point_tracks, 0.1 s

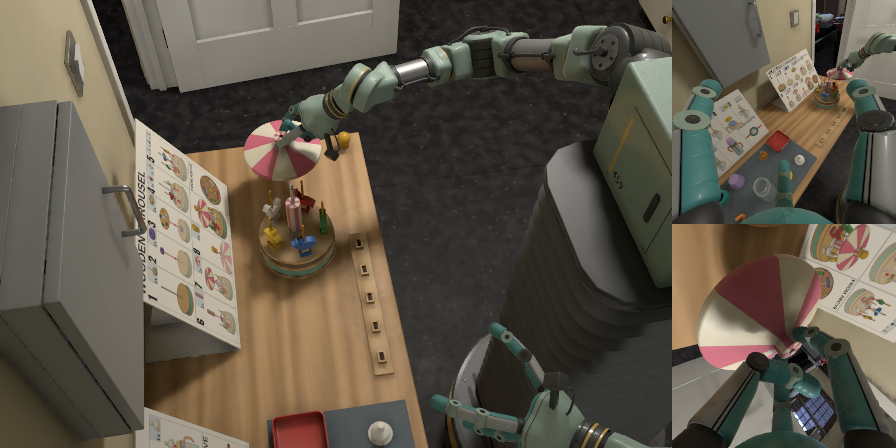R -106 -185 1629, -66 34 67, -73 -47 -49, 33, tips 0 29 102, 21 8 150, -21 7 150. L 180 216 1006, -77 -33 54, 48 -86 17, 142, tips 0 82 147, 71 -41 147, -71 -41 147. Base. Camera 1406, -2 -57 -82
0: (322.3, 112.9, 1.549)
1: (295.4, 143.5, 1.642)
2: (276.5, 130.5, 1.616)
3: (0.000, 0.029, 0.102)
4: (0.021, 0.008, 0.150)
5: (-0.021, 0.007, 0.150)
10: (554.3, 427.8, 0.941)
11: (497.3, 331.2, 1.020)
12: (442.5, 440.5, 0.993)
13: (0.000, 0.082, 0.147)
14: (0.071, -0.041, 0.147)
15: (-0.071, -0.041, 0.147)
base: (0.000, 0.000, 0.000)

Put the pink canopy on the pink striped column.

0: (322.2, 95.0, 1.485)
1: (291.3, 126.9, 1.573)
2: (277.0, 117.4, 1.554)
4: (0.009, 0.006, 0.146)
5: (-0.010, 0.006, 0.147)
10: (554.2, 427.7, 0.941)
11: (497.2, 331.1, 1.020)
12: (442.4, 440.4, 0.993)
